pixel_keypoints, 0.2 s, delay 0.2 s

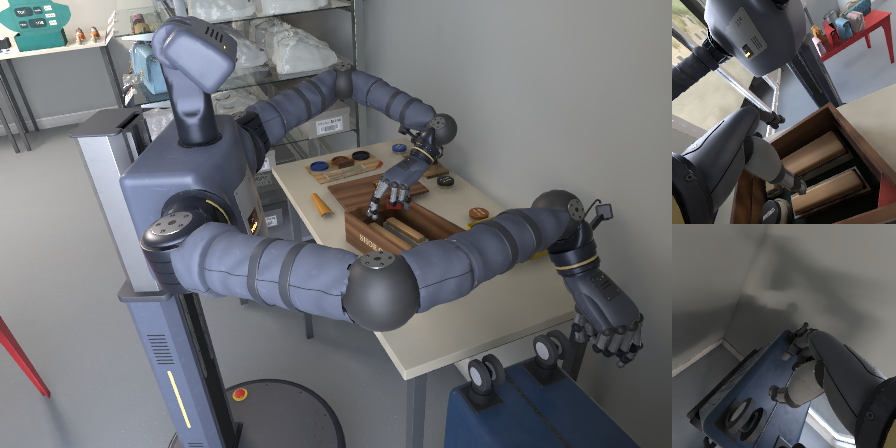R 405 188 740, 7 84 53, 56 41 -72, 30, tips 15 16 124, 15 78 126, 6 44 74, -10 40 66, -22 39 60. L 130 -37 1171, -12 89 44, 81 -17 56, 96, tips 15 11 123, 23 -103 125, 5 -101 126, -10 -40 66, -21 -39 59. Base. Camera 727, -6 -84 -53

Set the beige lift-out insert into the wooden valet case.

R781591500745667502779697498t500500500m500500500r500500500l500500500 L561404502568469500535478504t500491501i500504500m501501500r500500500l501501499 B500500500
